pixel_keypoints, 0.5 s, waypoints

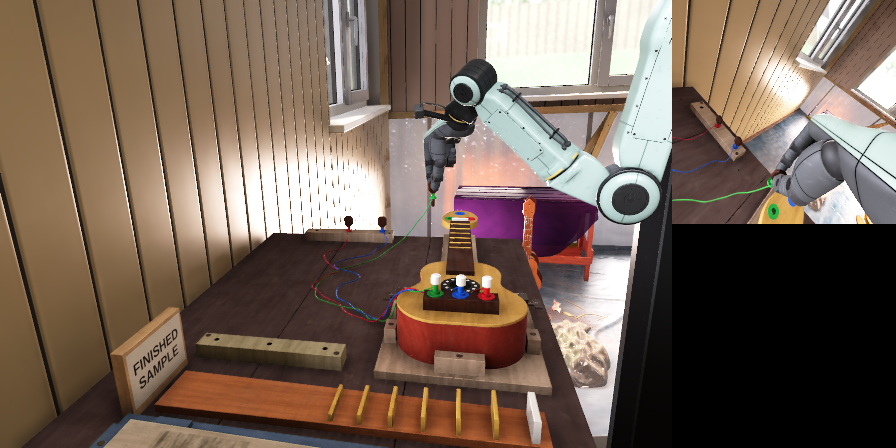R 225 -97 1111, -4 93 36, -6 -36 93, 0, tips 19 43 148, 22 64 150, 8 54 76, -13 51 68. Base. Camera 397, -5 -96 -28

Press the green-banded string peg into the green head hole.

R619370491614451491612446491t501511497i502490497m500499501r500500500
